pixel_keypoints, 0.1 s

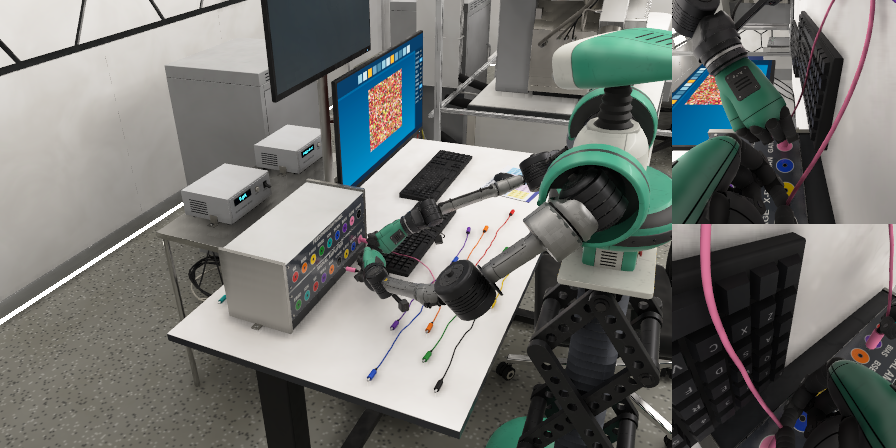R 104 56 1903, -64 0 77, -50 76 -41, 0, tips 17 42 105, 19 53 107, 6 45 62, -10 43 56, -22 42 51. L 64 135 1763, -56 25 79, -49 67 -56, 0, tips 17 -40 107, 19 -53 109, 7 -44 65, -10 -42 58, -21 -41 52. Base. Camera 1031, -6 -88 -48

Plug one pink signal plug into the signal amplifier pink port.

R558525505531519505528527505t506527477i507473477m500500500r500500500l500500500 L548557500520573500523566500t500494497i501505497m500500500r500501501l500500500 B500500500
